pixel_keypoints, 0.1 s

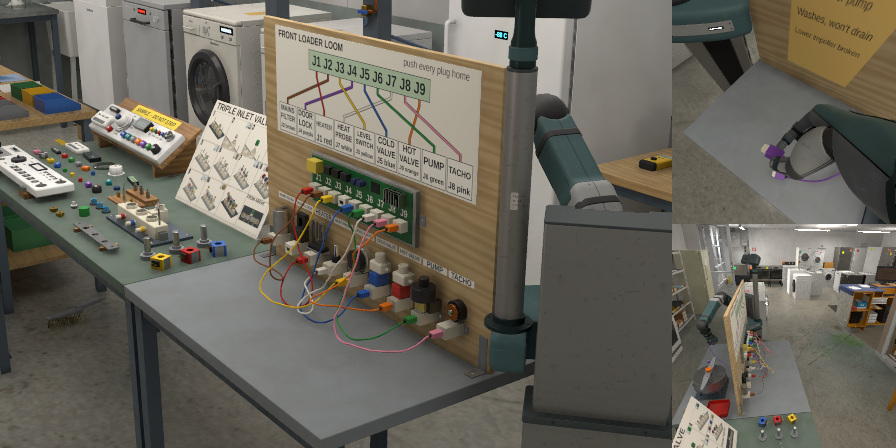R 394 14 2432, 63 74 23, -62 66 -41, 4, tips 14 34 124, 17 62 125, 7 45 63. Base. Camera 995, -1 -94 -33

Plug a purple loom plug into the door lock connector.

R632433499667485494662492497t503514495i501486495m500500500 B500500500
